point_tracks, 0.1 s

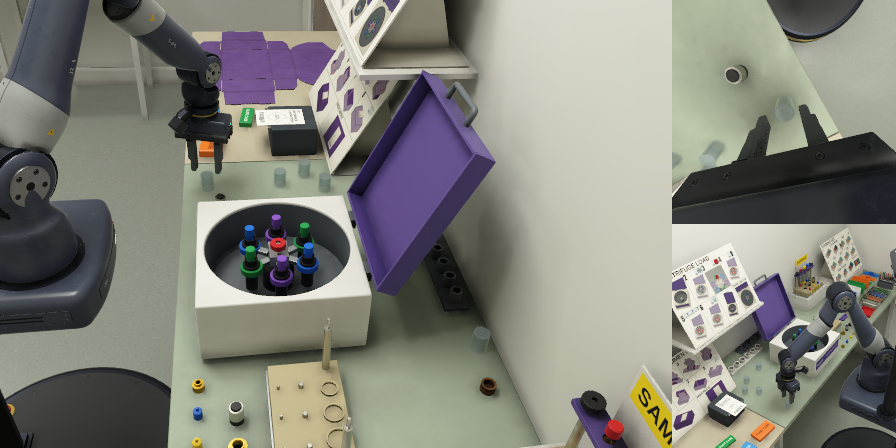R -280 -126 1337, -6 79 60, -99 -13 7, 42. Base. Camera 792, 6 -79 -61
0: (201.7, 114.5, 1.265)
1: (219.4, 166.3, 1.335)
2: (191.6, 162.8, 1.339)
base: (0.000, 0.000, 0.000)

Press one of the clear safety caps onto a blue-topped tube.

0: (202.2, 122.6, 1.276)
1: (219.7, 173.4, 1.347)
2: (192.1, 170.0, 1.351)
